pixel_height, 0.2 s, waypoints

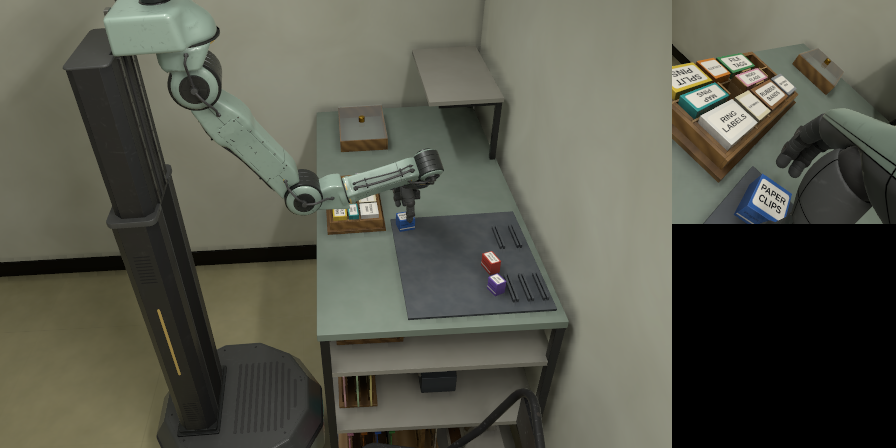R 155 1102 1487, 0 100 0, -21 0 98, 63, tips 20 15 149, 30 98 150, 9 97 150, -14 48 79. Base. Camera 1178, -3 61 79, 100 5 0

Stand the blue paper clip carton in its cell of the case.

R404212060500499499490t500505500i500495500m500495500r500501500 B500500500
